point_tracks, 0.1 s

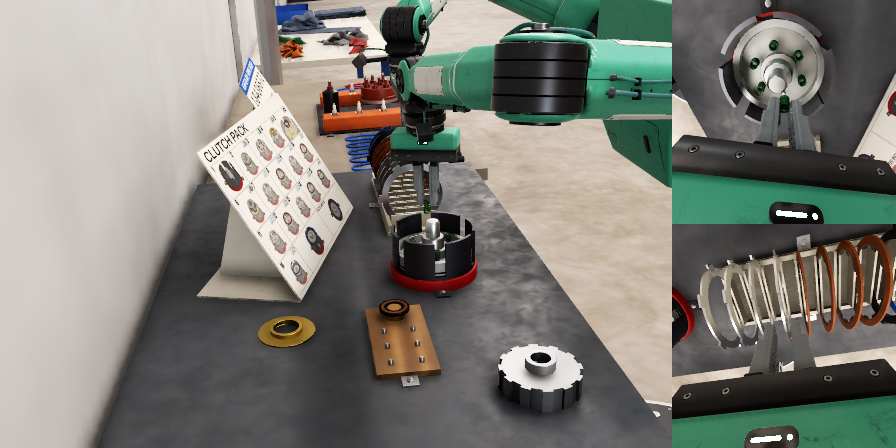R 148 -198 1477, 8 92 38, -4 -38 92, 16. L 159 -46 1242, 8 92 38, -95 -4 30, 11. Camera 1450, -7 -92 -39
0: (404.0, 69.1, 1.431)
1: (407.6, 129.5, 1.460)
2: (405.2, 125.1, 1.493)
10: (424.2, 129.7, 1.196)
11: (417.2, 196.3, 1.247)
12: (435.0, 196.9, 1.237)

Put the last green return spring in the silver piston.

0: (403.9, 69.2, 1.431)
1: (407.5, 129.6, 1.460)
2: (405.2, 125.1, 1.493)
10: (425.3, 142.8, 1.225)
11: (421.5, 207.4, 1.274)
12: (432.6, 207.8, 1.268)
